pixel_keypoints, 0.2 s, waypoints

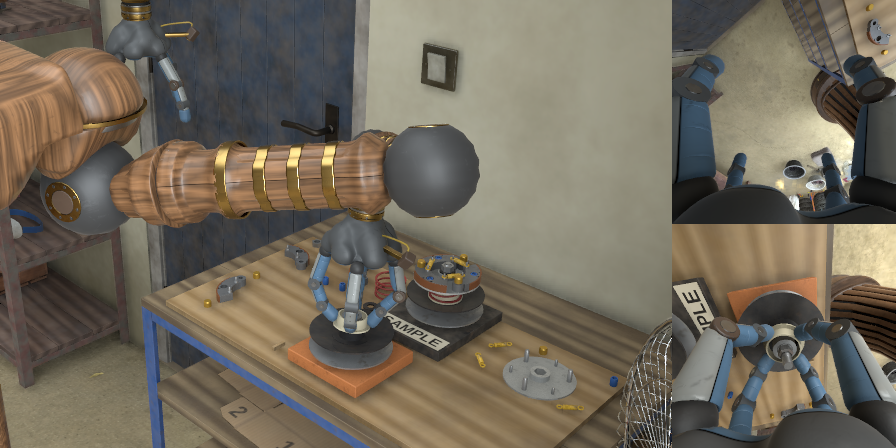R 29 153 1521, -11 93 35, -99 -14 8, 46, tips 0 -33 178, 32 0 178, 0 33 178, -34 0 179. L -400 -247 1861, -3 90 43, 87 24 -44, 195, tips 0 110 179, 110 0 179, 0 -110 179, -110 0 179. Camera 900, 2 -90 -43

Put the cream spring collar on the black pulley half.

R520541497530640501501634501t500509496i485502494m500486494r518498492 L304236500348335500269307500
